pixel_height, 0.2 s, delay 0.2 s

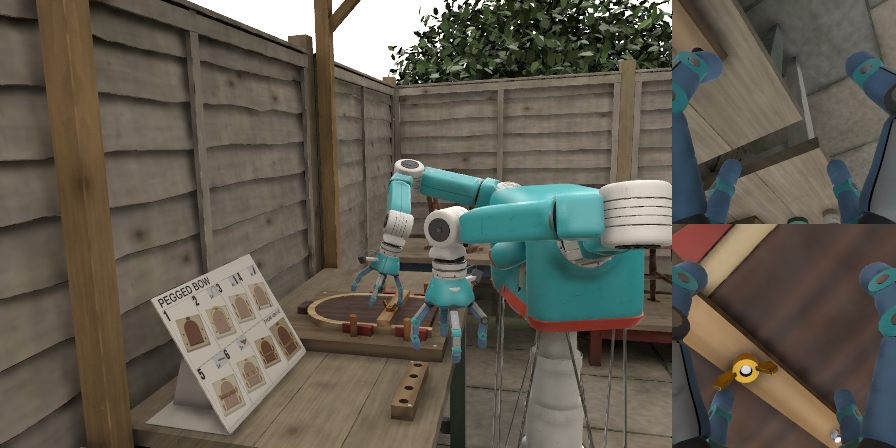R 98 439 1481, -30 95 7, 24 0 97, 122, tips 0 -67 123, 67 0 123, 0 68 124, -67 0 124. L 193 373 940, 0 100 1, 100 0 -2, 102, tips 0 58 123, 57 0 123, 0 -58 123, -58 0 123. Base. Camera 557, -1 15 99, 100 4 0

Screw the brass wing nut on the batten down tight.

R386300103495482470471t500513500i482500500m500482500r518500500 L448342184500500500501t500500500i500500500m500500500r500500500 B500500500
